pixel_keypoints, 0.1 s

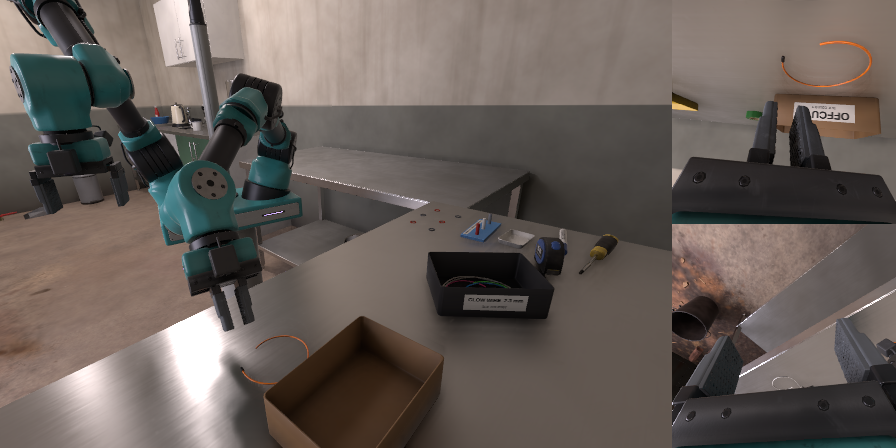R -435 -41 572, 3 93 37, 95 -14 27, 94. L -136 130 449, 34 92 -19, 86 -22 46, 16. Camera 363, -4 -93 -37

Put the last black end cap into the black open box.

R230359500 L381534496415650489388663492
